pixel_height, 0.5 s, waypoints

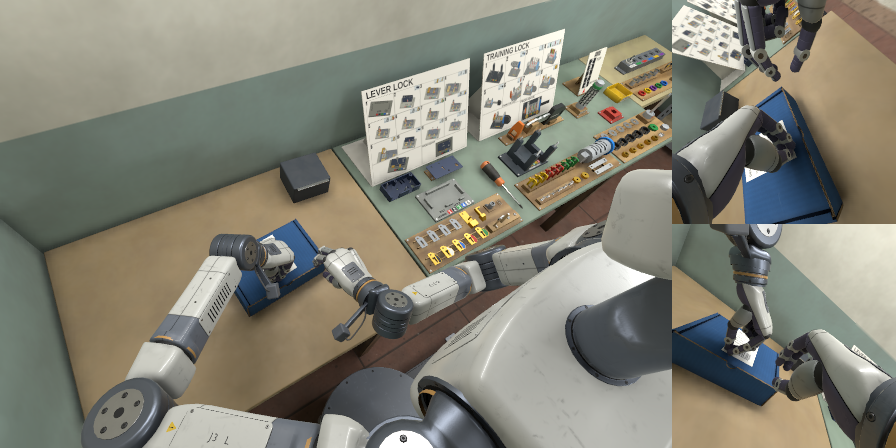R 66 792 368, -30 87 40, -52 -50 70, 17, tips 15 31 125, 23 63 126, 6 63 125, -10 40 66, -21 39 59. L -45 853 372, -8 99 -6, -75 -10 -65, 0, tips 14 -40 124, 24 -48 124, 6 -49 124, -10 -41 60, -22 -40 55. Base. Camera 934, 10 84 53, 99 -12 0

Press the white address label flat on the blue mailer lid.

R328263149500500500546t500477500i500522500m500523500r500500500l500500500 L271271119499500500562t500533501i501463501m500464501r500502505l500500504 B500500500
